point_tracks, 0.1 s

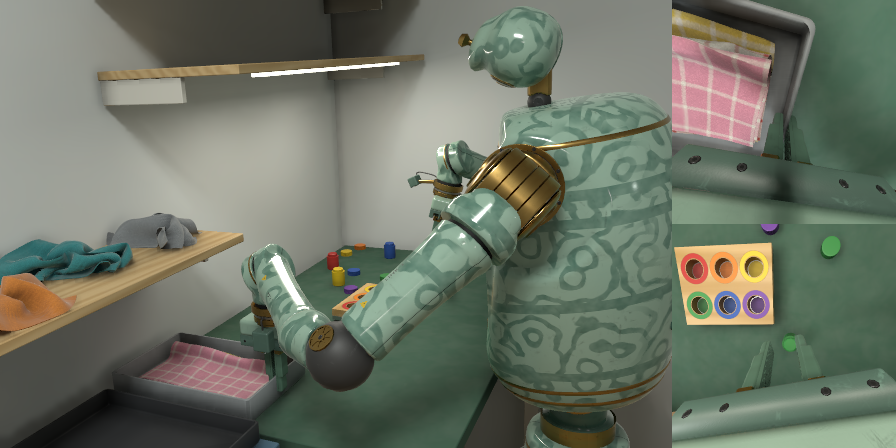R 236 46 1607, -19 94 29, 27 -24 93, 30. L -103 281 1185, 6 97 24, 90 6 -43, 5. Base. Camera 579, -5 -97 -24
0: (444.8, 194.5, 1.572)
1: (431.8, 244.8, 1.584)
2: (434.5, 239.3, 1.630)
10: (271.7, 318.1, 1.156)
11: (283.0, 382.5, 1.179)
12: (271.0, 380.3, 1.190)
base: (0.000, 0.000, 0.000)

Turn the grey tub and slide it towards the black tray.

0: (444.8, 194.6, 1.572)
1: (431.7, 244.8, 1.584)
2: (434.4, 239.4, 1.630)
10: (271.5, 318.3, 1.156)
11: (288.6, 383.8, 1.175)
12: (265.4, 379.5, 1.195)
